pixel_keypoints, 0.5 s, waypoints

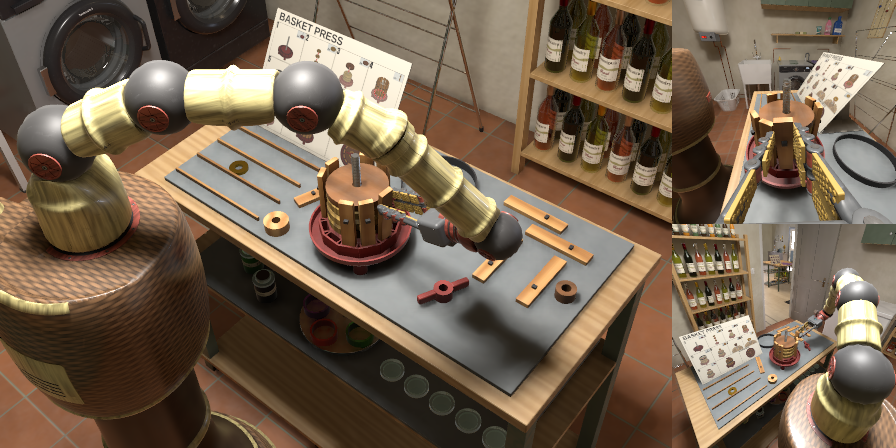R 114 -37 1600, -59 -21 78, 73 -55 40, 29. Base. Camera 1315, -7 -70 -71

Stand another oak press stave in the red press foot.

R594481507548477508561462507 B500500500
